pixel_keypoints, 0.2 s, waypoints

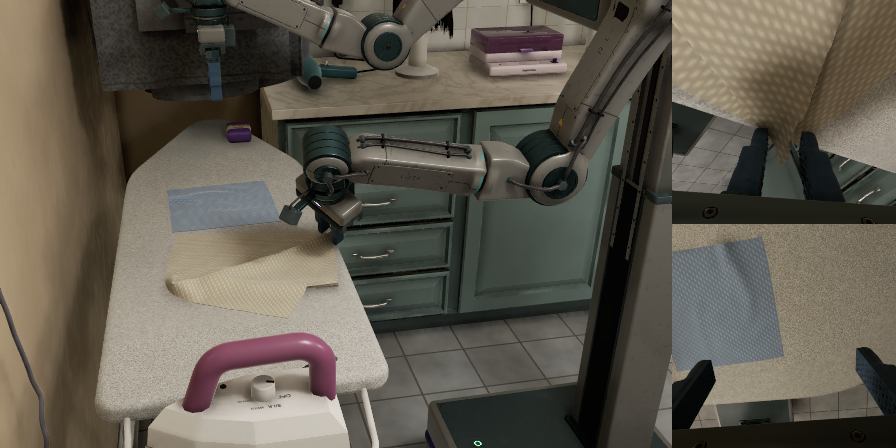R -236 -269 1460, 0 90 44, -19 -43 88, 110. L -9 13 1296, 3 56 83, -69 -59 42, 24. Camera 1482, 0 -90 -44

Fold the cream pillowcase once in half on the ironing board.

R374199500 L489431485482483486502511482
